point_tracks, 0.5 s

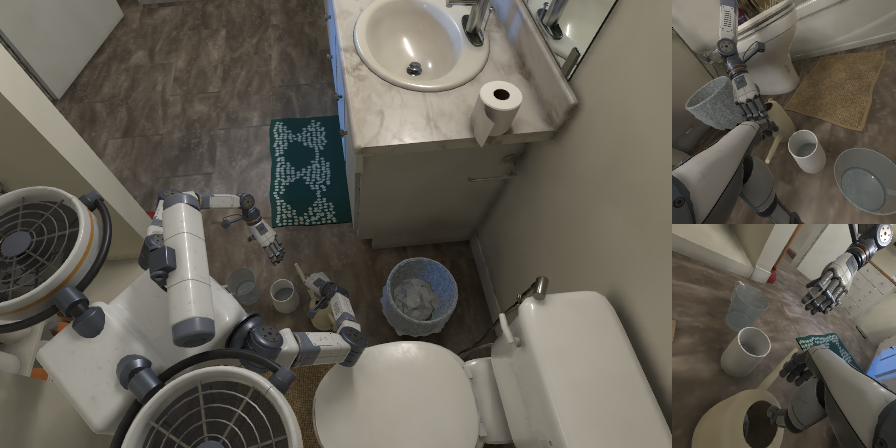R -79 259 1501, 0 44 90, -69 -65 31, 44, tips 15 17 124, 20 76 125, 4 77 125, -12 77 122, -28 79 109. L -282 108 1517, -11 62 78, -74 -57 35, 96, tips 14 27 114, 21 -121 114, 4 -122 115, -13 -122 112, -28 -118 91. Camera 1645, -3 -49 -87
0: (312.6, 281.6, 1.393)
1: (319.9, 297.1, 1.491)
2: (308.5, 285.2, 1.511)
3: (0.015, 0.017, 0.124)
4: (0.020, 0.076, 0.125)
5: (0.004, 0.077, 0.125)
6: (-0.012, 0.077, 0.122)
7: (-0.028, 0.079, 0.109)
10: (260.5, 232.3, 1.424)
11: (251.5, 242.2, 1.537)
12: (272.0, 260.2, 1.496)
13: (0.014, 0.027, 0.114)
14: (0.021, -0.121, 0.114)
15: (0.004, -0.122, 0.115)
16: (-0.013, -0.122, 0.112)
17: (-0.028, -0.118, 0.091)

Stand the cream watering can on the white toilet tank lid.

0: (311.7, 278.3, 1.367)
1: (319.1, 294.6, 1.465)
2: (307.6, 282.6, 1.485)
4: (0.020, 0.077, 0.125)
6: (-0.013, 0.077, 0.121)
10: (260.4, 232.2, 1.423)
11: (251.5, 242.1, 1.537)
12: (272.0, 260.1, 1.496)
13: (0.015, 0.027, 0.114)
14: (0.022, -0.121, 0.114)
17: (-0.028, -0.118, 0.092)
